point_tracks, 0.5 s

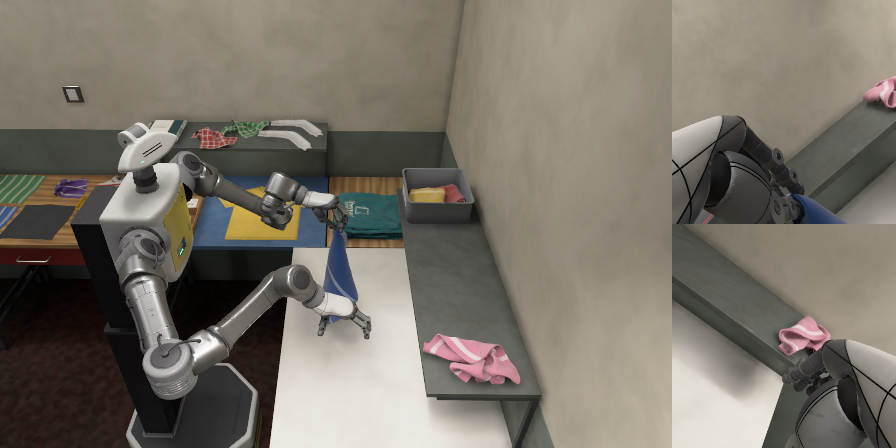R 19 286 1403, 9 79 61, 100 -6 -6, 104, tips 9 -10 133, 24 111 135, 6 113 135, -12 114 132. L 9 10 1670, 49 75 44, -85 29 44, 0, tips 17 -42 135, 28 -56 136, 5 -59 136, -11 -54 129. Base. Camera 1485, 0 -80 -61
0: (338.5, 297.0, 1.330)
1: (319.5, 329.0, 1.407)
2: (364.8, 327.0, 1.399)
3: (0.009, -0.010, 0.133)
4: (0.024, 0.111, 0.135)
5: (0.006, 0.113, 0.135)
6: (-0.012, 0.114, 0.132)
10: (319.2, 197.5, 1.616)
11: (335.2, 227.0, 1.674)
12: (340.5, 225.2, 1.665)
13: (0.017, -0.042, 0.135)
14: (0.028, -0.056, 0.136)
15: (0.005, -0.059, 0.136)
16: (-0.011, -0.054, 0.129)
base: (0.000, 0.000, 0.000)

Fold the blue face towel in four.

0: (338.6, 297.0, 1.330)
1: (319.5, 329.0, 1.407)
2: (364.8, 327.0, 1.399)
4: (0.024, 0.113, 0.135)
6: (-0.012, 0.114, 0.131)
13: (0.021, -0.076, 0.118)
14: (0.021, -0.037, 0.126)
15: (0.005, -0.048, 0.130)
